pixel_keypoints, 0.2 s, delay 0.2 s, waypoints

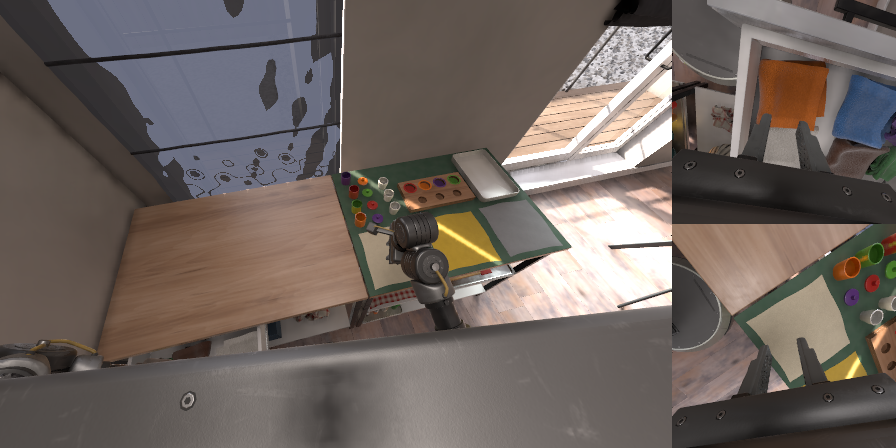R 164 81 728, -6 32 94, 9 -94 33, 33. L -299 504 734, -3 55 84, -97 19 -16, 32. Base. Head -6 57. Camera 1588, 0 -54 -84

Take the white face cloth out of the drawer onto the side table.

R565523502553551501553526501 L373726472380731476399723476 B500500500
